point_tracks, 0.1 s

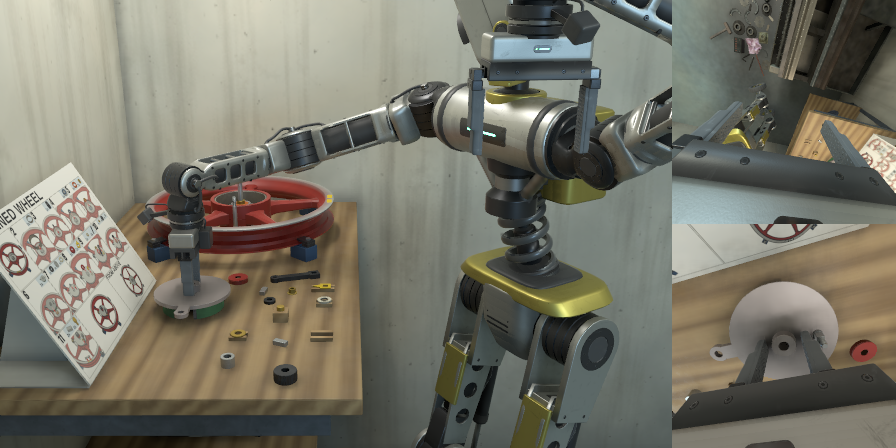R -281 116 1427, 1 95 32, 2 -32 95, 46. L 220 -93 835, 1 95 33, -100 2 -2, 110. Base. Camera 616, -1 -95 -32
0: (186.1, 224.6, 1.388)
1: (187.2, 289.8, 1.396)
2: (194.3, 276.1, 1.458)
10: (536.1, 33.1, 0.796)
11: (471.2, 142.5, 0.833)
12: (584.5, 140.5, 0.836)
base: (0.000, 0.000, 0.000)

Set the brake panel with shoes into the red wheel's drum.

0: (186.1, 224.2, 1.388)
1: (189.4, 285.2, 1.414)
2: (192.2, 279.8, 1.439)
